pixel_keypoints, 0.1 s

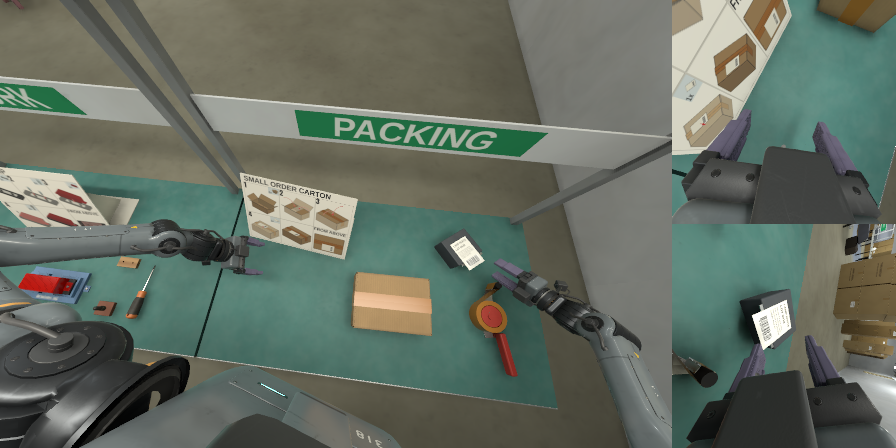R 554 155 762, -40 -46 79, -29 -76 -59, 58. L -267 118 773, 50 29 82, 5 93 -36, 88. Base. Head 22 69. Camera 1728, 0 -36 -93

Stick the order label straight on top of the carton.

R698604510 L392540500 B500500500 E499500
